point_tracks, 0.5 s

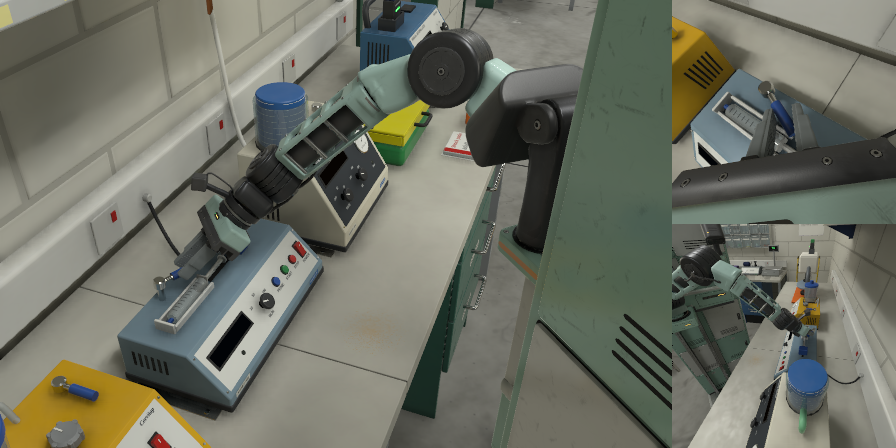R -257 72 1135, -70 69 15, -38 -55 74, 22. Camera 862, 0 -82 -58
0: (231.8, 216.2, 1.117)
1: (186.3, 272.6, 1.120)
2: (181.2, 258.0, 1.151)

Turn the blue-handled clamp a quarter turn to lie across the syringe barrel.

0: (237.3, 236.1, 1.076)
1: (187.6, 286.7, 1.098)
2: (187.9, 274.0, 1.124)
